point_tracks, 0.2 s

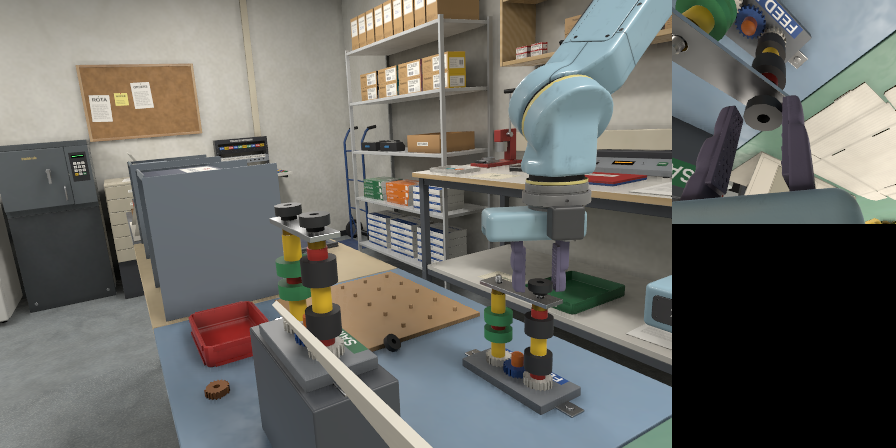R 255 65 524, 7 97 21, 99 -4 -14, 32. Camera 344, -8 -97 -22
0: (555.1, 176.8, 0.499)
1: (528.6, 279.3, 0.528)
2: (575.9, 278.2, 0.521)

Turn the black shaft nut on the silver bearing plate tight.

0: (552.4, 176.2, 0.505)
1: (531.5, 280.9, 0.522)
2: (565.9, 273.3, 0.539)
